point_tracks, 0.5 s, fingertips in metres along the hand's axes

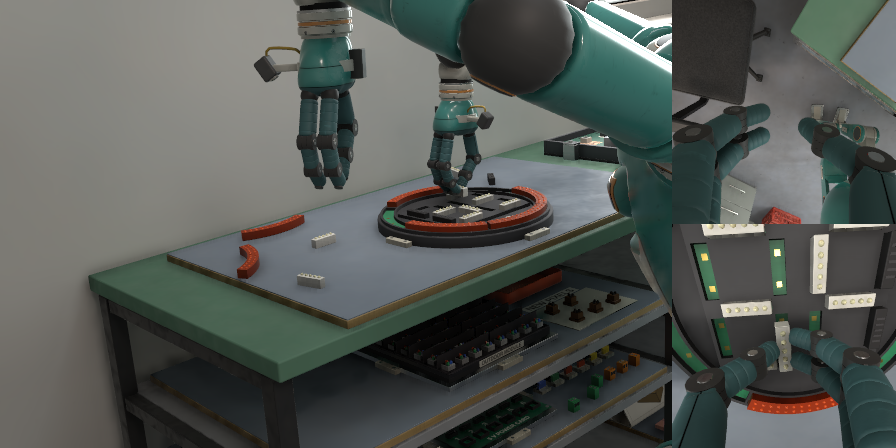R 210 -70 1603, 3 97 23, -78 17 -60, 7, tips 0 -12 145, 12 11 147, -12 12 146. L -1 -59 1025, 7 97 23, 35 -24 91, 24, tips 0 21 145, 12 -20 146, -12 -20 146. Base. Camera 463, -9 -96 -27
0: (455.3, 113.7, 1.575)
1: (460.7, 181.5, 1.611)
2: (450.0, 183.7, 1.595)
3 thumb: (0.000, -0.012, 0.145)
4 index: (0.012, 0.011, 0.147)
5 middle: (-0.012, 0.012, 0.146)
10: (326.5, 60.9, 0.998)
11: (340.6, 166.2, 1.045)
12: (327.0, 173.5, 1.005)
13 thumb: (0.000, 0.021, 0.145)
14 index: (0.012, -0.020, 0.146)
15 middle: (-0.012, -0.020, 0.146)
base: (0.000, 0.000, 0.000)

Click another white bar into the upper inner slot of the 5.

0: (454.5, 119.6, 1.577)
1: (460.3, 187.6, 1.609)
2: (452.0, 189.3, 1.597)
3 thumb: (0.000, 0.004, 0.138)
4 index: (0.012, -0.001, 0.141)
5 middle: (-0.012, 0.001, 0.141)
10: (326.7, 60.8, 0.998)
11: (340.7, 166.2, 1.045)
12: (327.2, 173.4, 1.006)
